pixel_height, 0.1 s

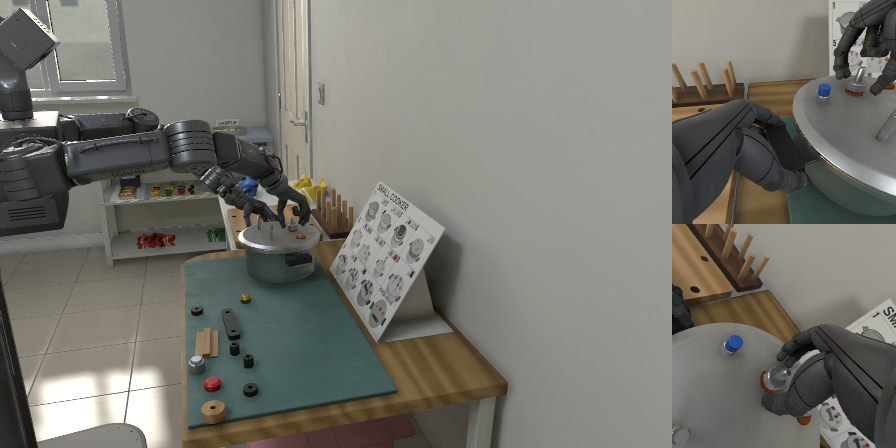R -117 484 1395, -2 100 -2, 85 2 52, 42, tips 13 12 104, 20 66 105, 6 66 105, -8 34 53, -18 33 47. L -216 533 1486, 27 77 -58, -90 -1 -43, 61, tips 12 -10 105, 18 -83 105, 3 -84 106, -10 -80 102, -23 -79 90. Base. Camera 624, 0 33 94, 100 0 0

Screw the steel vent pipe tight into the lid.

R292223137502433500494t500503500i500497500m500497500r500500502l500500502 L261227091500500500484t500491500i499508501m500502500r500501500l500500500 B500500500
